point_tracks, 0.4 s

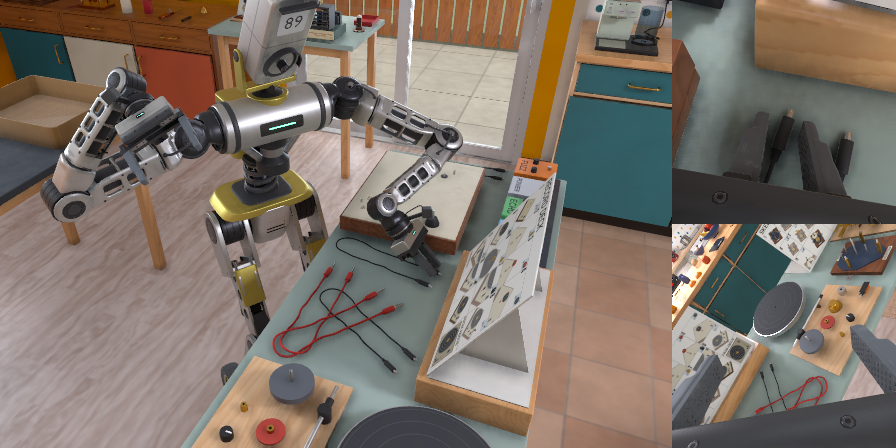R -317 -120 1071, 52 77 -36, -83 55 -3, 110. L 250 112 1451, 65 75 16, -43 53 -73, 27. Base. Camera 948, -1 -82 -58
0: (142.8, 115.2, 1.115)
1: (196.8, 140.9, 1.073)
2: (139.2, 178.5, 1.069)
10: (402.9, 231.7, 1.432)
11: (429.3, 271.8, 1.434)
12: (434.8, 261.1, 1.468)
base: (0.000, 0.000, 0.000)

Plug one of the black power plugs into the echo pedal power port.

0: (142.7, 115.3, 1.114)
1: (196.7, 141.0, 1.073)
2: (139.1, 178.6, 1.069)
10: (402.5, 232.8, 1.433)
11: (428.9, 272.9, 1.435)
12: (434.5, 262.2, 1.470)
